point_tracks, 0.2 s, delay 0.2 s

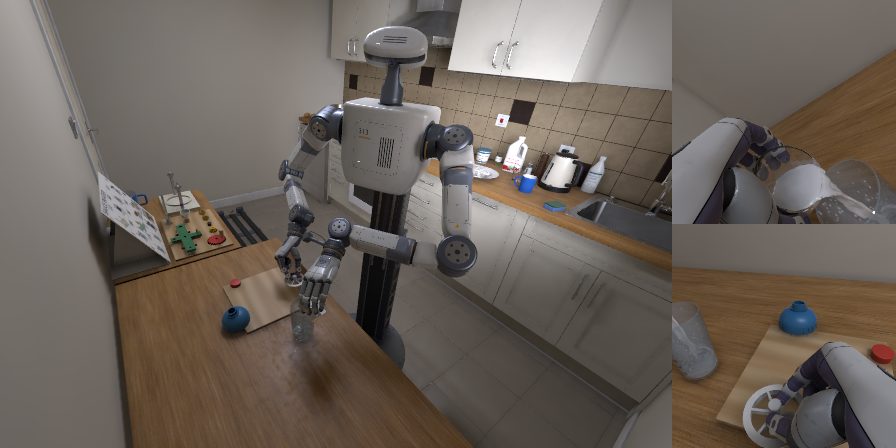R -146 179 1053, 32 95 -4, -82 25 -52, 1, tips 16 35 124, 16 59 125, 6 44 65, -10 42 58, -22 41 52. L -64 221 826, -11 99 8, 42 -3 91, 55, tips 15 -10 124, 21 -81 125, 4 -81 125, -13 -76 121, -28 -77 109. Camera 1620, 5 -86 -50
0: (282.0, 241.7, 1.057)
1: (295.5, 273.6, 1.058)
2: (290.0, 275.7, 1.047)
3: (0.016, 0.035, 0.124)
4: (0.016, 0.059, 0.125)
5: (0.006, 0.044, 0.065)
6: (-0.010, 0.042, 0.058)
7: (-0.022, 0.041, 0.052)
10: (315.8, 261.1, 0.817)
11: (317.9, 300.8, 0.861)
12: (304.2, 308.3, 0.792)
13: (0.015, -0.010, 0.124)
14: (0.021, -0.081, 0.125)
15: (0.004, -0.081, 0.125)
16: (-0.013, -0.076, 0.121)
17: (-0.028, -0.077, 0.109)

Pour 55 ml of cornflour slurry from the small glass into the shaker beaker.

0: (282.1, 241.7, 1.058)
1: (295.3, 273.6, 1.058)
2: (290.2, 275.6, 1.048)
3: (0.017, 0.041, 0.122)
4: (0.017, 0.053, 0.123)
5: (0.006, 0.044, 0.066)
7: (-0.021, 0.041, 0.052)
10: (313.4, 259.8, 0.825)
11: (316.7, 301.2, 0.855)
12: (305.2, 306.4, 0.801)
13: (0.016, -0.025, 0.123)
14: (0.020, -0.072, 0.124)
15: (0.004, -0.077, 0.124)
16: (-0.012, -0.075, 0.121)
